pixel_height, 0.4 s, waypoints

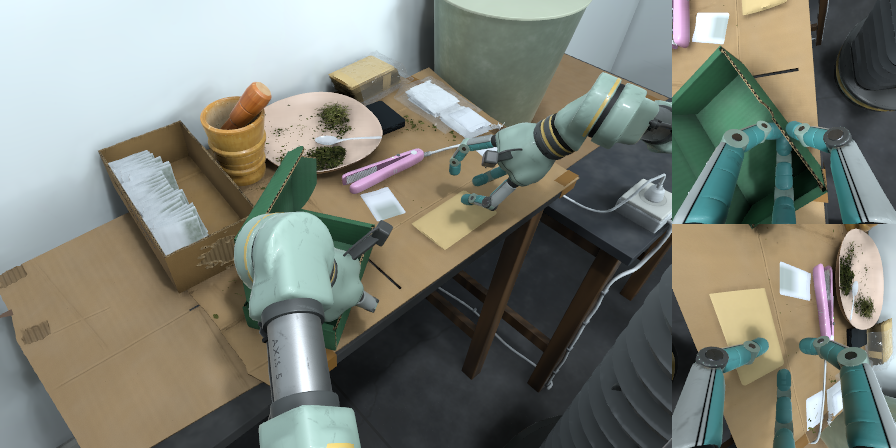R 207 555 621, -54 78 32, 11 -31 94, 41, tips 0 -29 147, 25 14 146, -24 14 146. L 4 577 414, 25 87 42, 87 -2 -49, 1, tips 0 11 145, 7 -5 145, -6 -3 144. Base. Camera 619, -1 72 69, 100 2 0

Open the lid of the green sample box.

R468181063500500500499t500500499i500500500m500500500 L346294041500500500499t500494497i493505496m506503497 B500500500
